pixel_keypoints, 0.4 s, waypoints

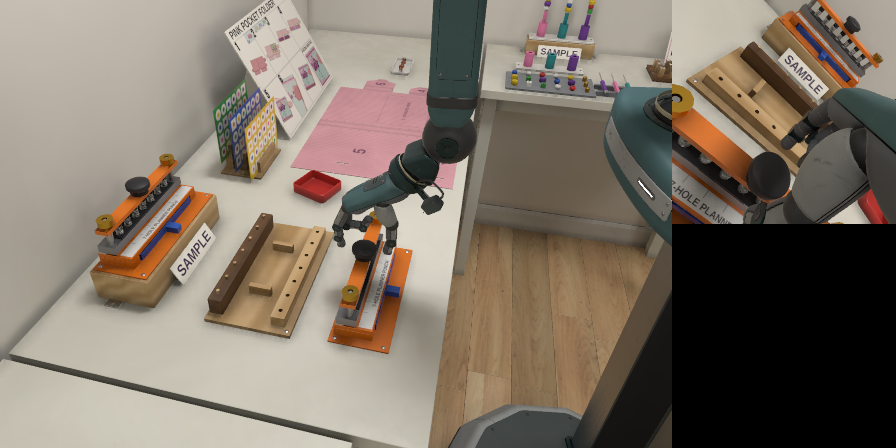R 47 33 916, 0 80 60, -97 -15 19, 42, tips 15 8 124, 15 85 126, 6 44 74. Base. Camera 1486, 0 -80 -60

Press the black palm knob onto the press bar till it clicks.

R531405478549504478509495480t500500500i501501500m500500500 B500500500
